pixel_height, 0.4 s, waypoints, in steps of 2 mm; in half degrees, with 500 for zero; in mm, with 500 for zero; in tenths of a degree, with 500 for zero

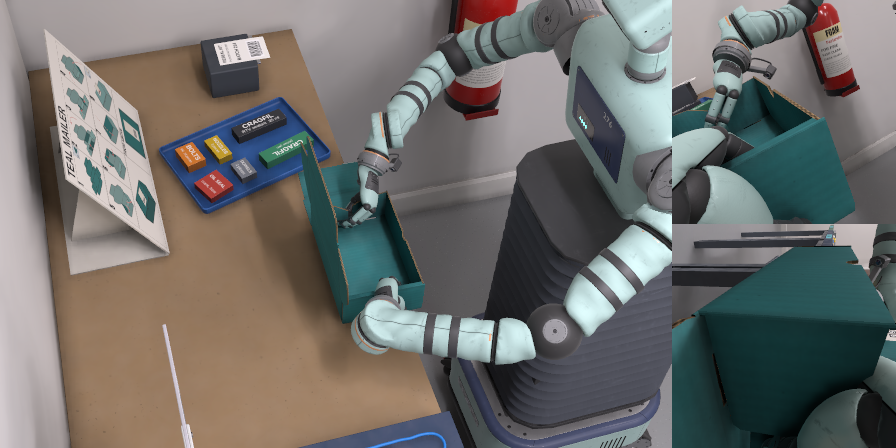R 46 1483 1250, -65 71 -26, 23 -15 -96, 0, tips 9 35 103, 17 45 105, 3 44 106. L 153 1485 1053, 38 88 27, 23 19 -95, 8, tips 12 -29 104, 18 -49 104, 4 -49 105. Base. Camera 2307, 2 77 64, 100 -2 0

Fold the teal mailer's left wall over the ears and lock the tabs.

R343219412499499502500t500499500i500501500m500501500 L402305405500501493502t500501500i500499500m500499500 B500500500
